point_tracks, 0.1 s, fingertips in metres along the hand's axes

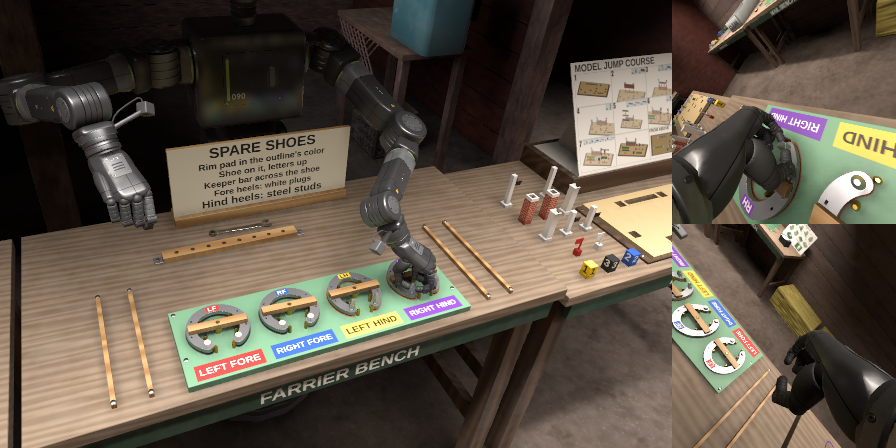R -356 0 1010, -7 80 59, 69 46 -55, 10, tips 17 29 106, 17 65 108, 7 43 74, -10 40 66, -22 39 59. L 181 156 1317, -7 81 59, -96 -21 18, 3, tips 18 -34 106, 19 -58 108, 7 -45 63, -10 -43 56, -22 -42 51. Base. Camera 920, 7 -81 -59
0: (127.9, 165.5, 0.939)
1: (133.8, 219.2, 1.018)
2: (142.0, 226.9, 1.002)
3 thumb: (0.017, 0.029, 0.106)
4 index: (0.017, 0.065, 0.108)
5 middle: (0.007, 0.043, 0.074)
6 ring: (-0.010, 0.040, 0.066)
7 little: (-0.022, 0.039, 0.059)
10: (419.9, 249.6, 1.247)
11: (407.3, 288.3, 1.319)
12: (416.7, 290.5, 1.315)
13 thumb: (0.018, -0.034, 0.106)
14 index: (0.019, -0.058, 0.108)
15 middle: (0.007, -0.045, 0.063)
16 ring: (-0.010, -0.043, 0.056)
17 little: (-0.022, -0.042, 0.051)
base: (0.000, 0.000, 0.000)

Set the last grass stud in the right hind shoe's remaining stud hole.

0: (127.8, 165.5, 0.939)
1: (133.7, 219.3, 1.018)
2: (141.9, 226.9, 1.002)
6 ring: (-0.010, 0.041, 0.066)
7 little: (-0.021, 0.039, 0.059)
10: (420.0, 248.8, 1.244)
11: (408.0, 287.3, 1.318)
12: (416.0, 290.1, 1.312)
13 thumb: (0.019, -0.041, 0.103)
14 index: (0.020, -0.050, 0.103)
16 ring: (-0.010, -0.042, 0.056)
17 little: (-0.021, -0.042, 0.051)
